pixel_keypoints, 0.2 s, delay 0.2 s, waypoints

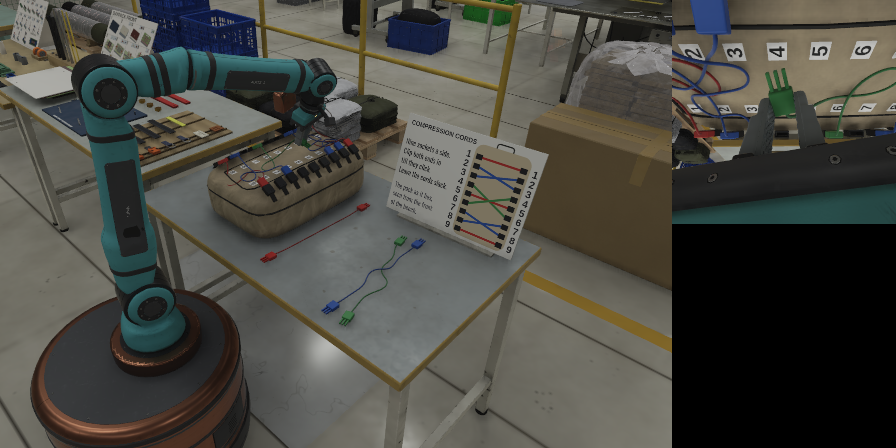R -106 -260 1584, -26 63 73, -53 54 -65, 22. Camera 884, 0 -83 -56

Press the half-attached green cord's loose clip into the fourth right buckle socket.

R488339485478376485473379495
